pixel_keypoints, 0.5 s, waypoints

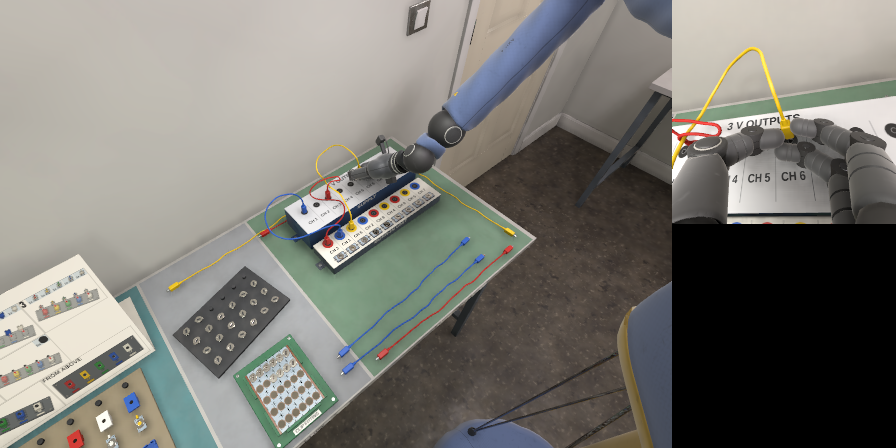R 75 -159 1164, -50 2 87, 82 -30 48, 0, tips 0 -11 160, 15 16 162, -15 0 156. Base. Camera 921, -4 -61 -79

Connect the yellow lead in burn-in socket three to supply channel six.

R547414500521424500526422500t500519487i500473483m500492494 B500500500
